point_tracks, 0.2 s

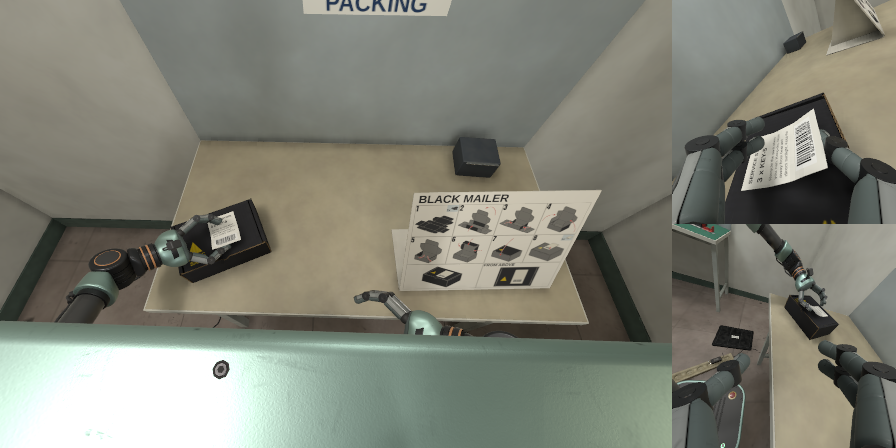R 51 191 548, -84 -3 54, 9 -99 8, 75, tips 0 -46 145, 12 45 146, -12 46 147. L -309 23 757, 75 -33 57, 36 93 6, 53, tips 0 41 144, 12 -29 147, -12 -29 146. Base. Head 2 62. Camera 1593, 0 -47 -88
0: (424.6, 338.4, 0.483)
1: (359.2, 348.1, 0.544)
2: (363.5, 297.6, 0.552)
3: (0.000, -0.046, 0.145)
4: (0.012, 0.045, 0.146)
5: (-0.012, 0.046, 0.147)
10: (169.3, 248.9, 0.689)
11: (223.7, 244.5, 0.759)
12: (213.1, 218.9, 0.755)
13: (0.000, 0.041, 0.144)
14: (0.012, -0.029, 0.147)
15: (-0.012, -0.029, 0.146)
base: (0.000, 0.000, 0.000)
head: (0.032, 1.084)

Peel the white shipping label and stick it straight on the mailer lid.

0: (424.6, 338.6, 0.483)
1: (359.2, 348.2, 0.544)
2: (363.5, 297.7, 0.552)
3: (0.000, -0.047, 0.145)
4: (0.012, 0.046, 0.146)
5: (-0.012, 0.046, 0.146)
10: (169.3, 249.0, 0.688)
11: (223.9, 245.0, 0.759)
12: (213.0, 218.7, 0.754)
13: (0.000, 0.042, 0.144)
14: (0.012, -0.030, 0.147)
15: (-0.012, -0.030, 0.146)
base: (0.000, 0.000, 0.001)
